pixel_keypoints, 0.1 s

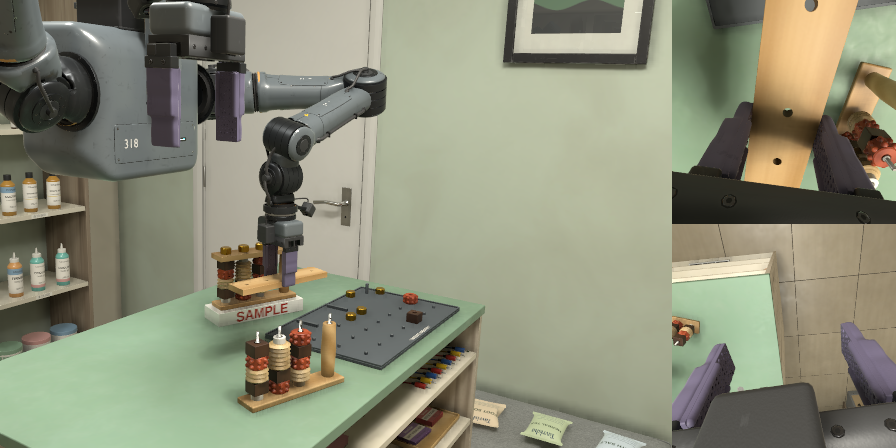R -141 -95 668, -4 98 20, -43 16 -89, 94. L -117 109 1338, -3 98 20, 66 17 -73, 52. Base. Camera 563, 4 -98 -20

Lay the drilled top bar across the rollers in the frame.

R363182500395360500327366500 L435494468442587471425576467 B500500500
